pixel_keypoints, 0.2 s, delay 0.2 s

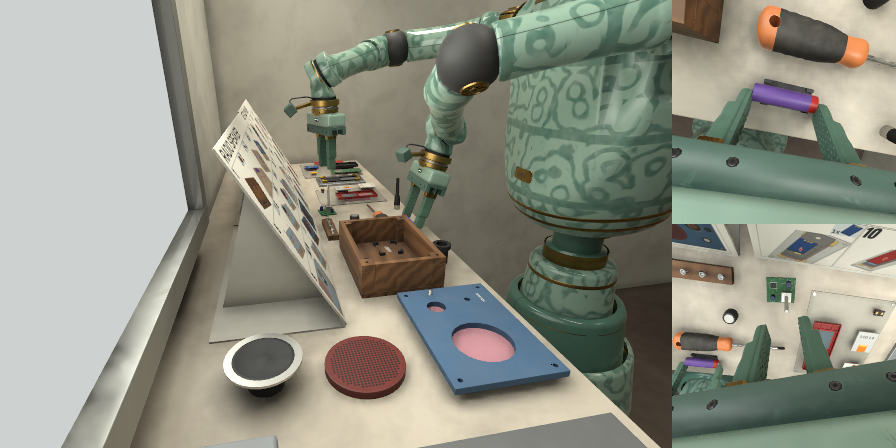R -22 -152 970, 3 93 37, -51 -30 80, 30. L 178 -16 897, -28 91 30, -18 -36 91, 63. Base. Camera 1145, -3 -93 -37

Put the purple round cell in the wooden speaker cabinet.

R488333500495410500485405500 L594387471569457469581472476 B500500500
